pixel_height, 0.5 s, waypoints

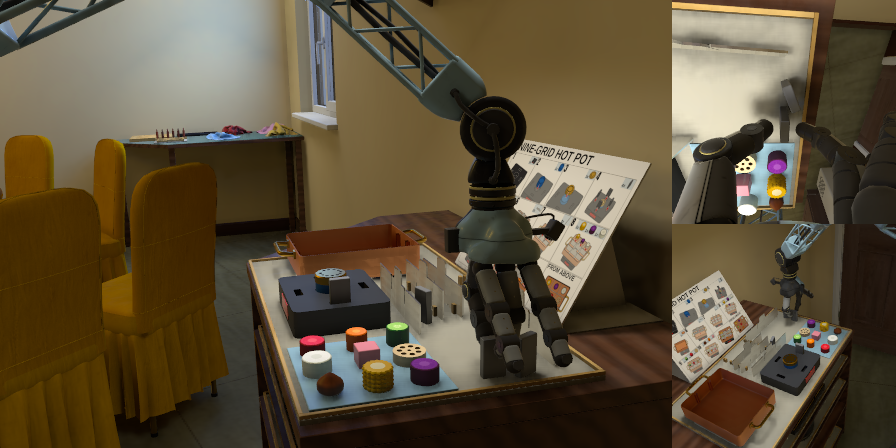R 197 356 837, 0 100 -6, 20 -6 -98, 30, tips 0 -27 176, 30 125 157, 0 26 177, -30 124 157. Camera 424, -1 23 97, 100 4 0

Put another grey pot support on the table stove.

R492334068500500500486t500508500i500500499m500493500r500499500
